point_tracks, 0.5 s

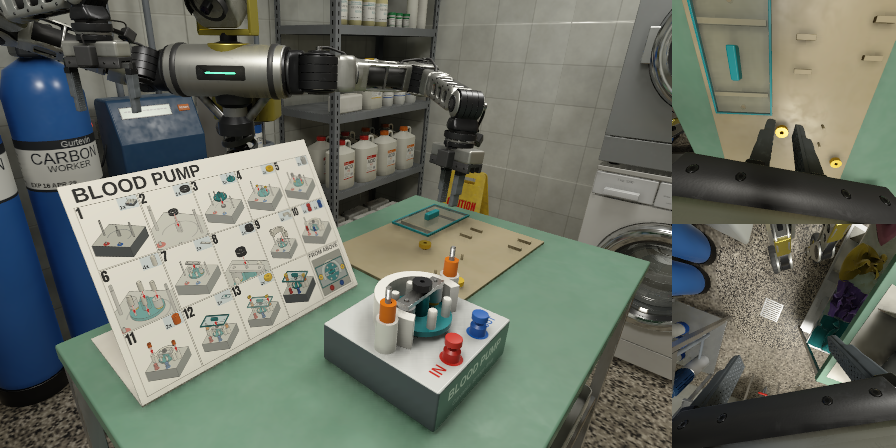R -463 -240 854, -1 92 40, 99 6 -11, 110. L 255 -57 959, -10 94 34, 54 34 -77, 24. Base. Camera 440, 1 -92 -40
0: (94.3, 40.5, 0.806)
1: (77.5, 103.9, 0.861)
2: (137.2, 105.8, 0.847)
10: (457.2, 145.6, 0.918)
11: (454.2, 200.9, 0.942)
12: (439.9, 195.3, 0.976)
base: (0.000, 0.000, 0.000)

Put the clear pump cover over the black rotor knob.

0: (94.2, 40.4, 0.806)
1: (77.4, 103.9, 0.861)
2: (137.0, 105.8, 0.847)
10: (442.7, 152.2, 1.028)
11: (440.9, 201.7, 1.050)
12: (426.5, 197.2, 1.079)
